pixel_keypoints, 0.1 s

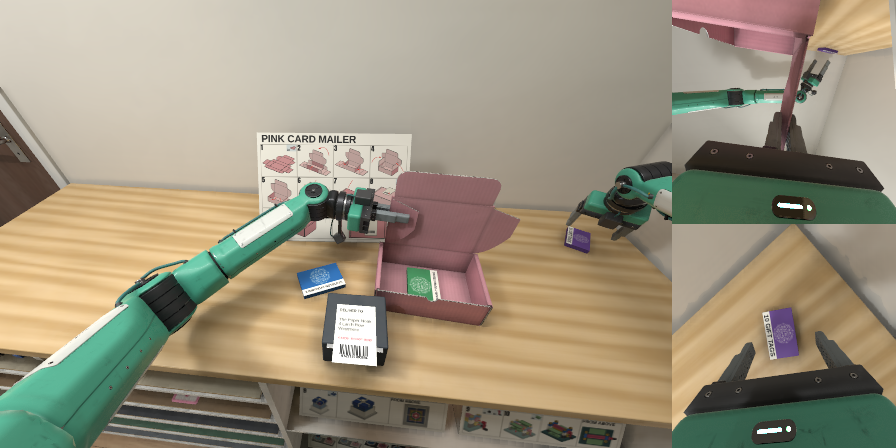R 696 11 745, 25 48 84, 80 38 -46, 90. L 154 -19 624, 98 16 -14, 21 -66 72, 8. Base. Camera 555, 0 -77 -64

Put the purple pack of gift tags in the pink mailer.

R776473518 L515476504566485502566493511 B500500500
